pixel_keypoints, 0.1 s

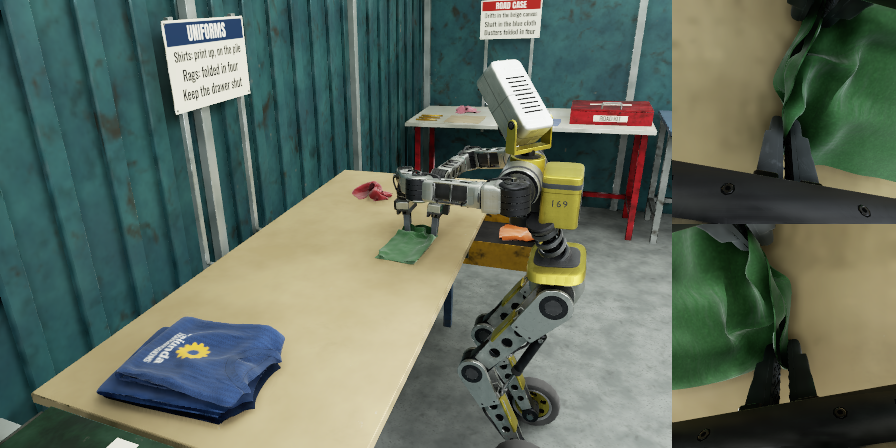R 364 28 1993, -2 93 37, 39 -33 86, 10. L 272 17 2031, 10 94 33, -40 34 -85, 4. Base. Camera 1620, -5 -93 -37

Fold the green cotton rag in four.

R600466500596514502598511497 L568462500569510497571505502
